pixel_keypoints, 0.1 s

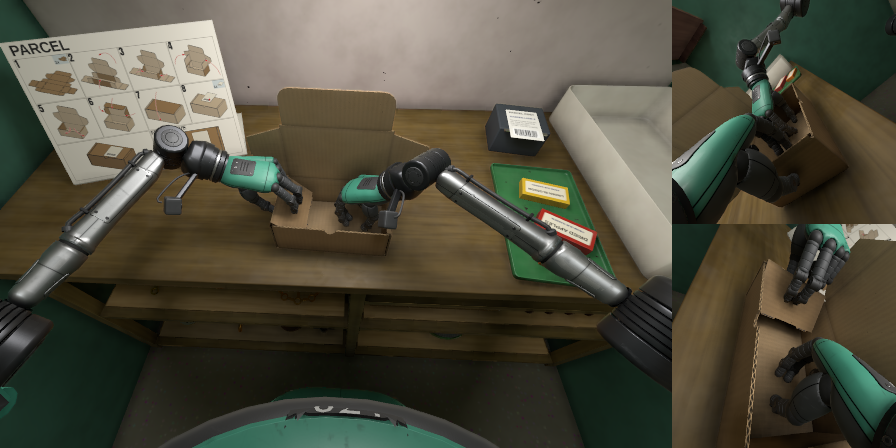R 43 -4 645, 0 57 82, -88 -39 28, 24, tips 15 27 124, 24 66 125, 7 66 125, -10 40 66, -21 39 59. L -108 -35 609, 36 47 81, -93 13 34, 32, tips 15 -23 125, 24 -71 125, 7 -71 125, -10 -40 66, -22 -39 60. Base. Head 3 50. Camera 541, 0 -58 -81

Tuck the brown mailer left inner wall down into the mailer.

R523446516527506515512495511t498502500i500501500m500500500r500500500l501500499 L412420505436476502457470506t500500500i500500500m500501500r501500500l500500499 B500500500
